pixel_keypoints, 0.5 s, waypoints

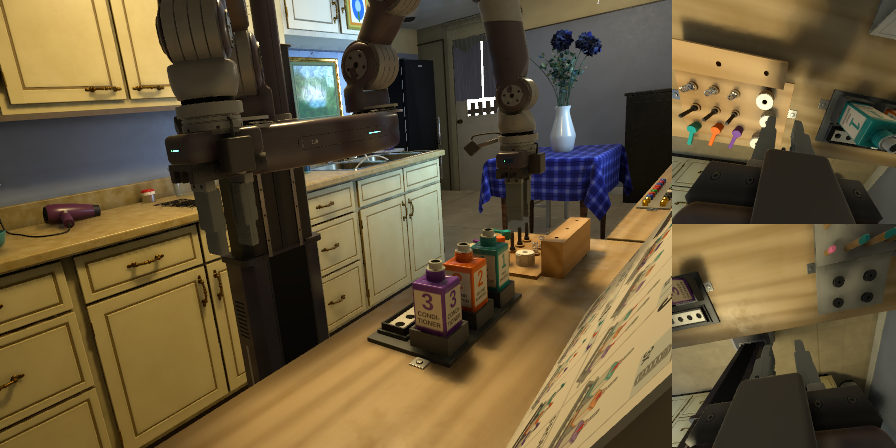R -119 17 502, 11 96 24, -67 25 -70, 30. L 361 -24 861, 11 97 22, -67 24 -70, 24. Base. Camera 347, -11 -97 -23

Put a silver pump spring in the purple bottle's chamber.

R379364501414512501378529501 L695419599692504597699497594 B500500500
